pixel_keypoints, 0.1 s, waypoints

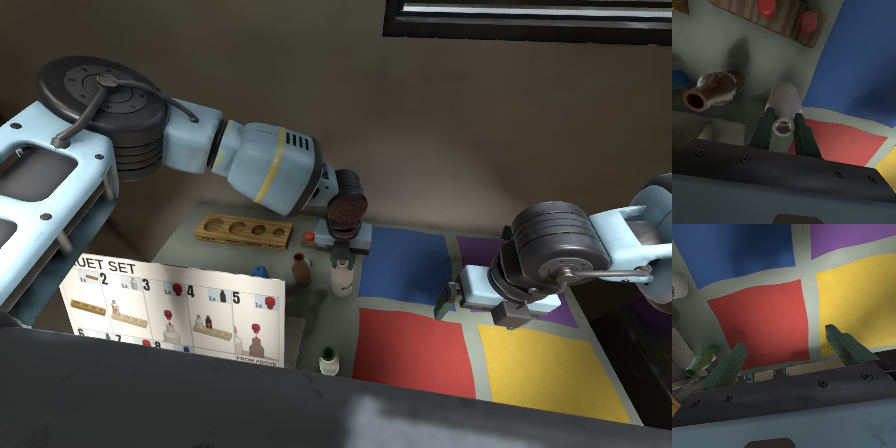R 240 161 425, 0 67 74, 99 10 -9, 110. L 15 93 579, 0 68 73, 99 10 -10, 27. Base. Head 8 48. Camera 1407, 0 -67 -74

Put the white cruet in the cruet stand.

R673585499 L507487447514545455497541455 B500500500 E498500
